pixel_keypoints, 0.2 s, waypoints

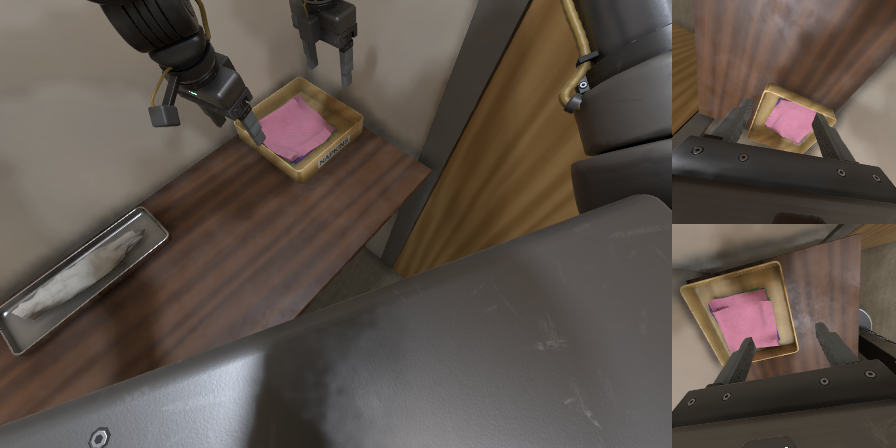R -13 -302 577, 9 45 89, 74 57 -36, 80. L -169 -167 509, 14 32 94, -86 -44 27, 80. Base. Camera 607, 0 -46 -89

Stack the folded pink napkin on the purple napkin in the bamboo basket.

done
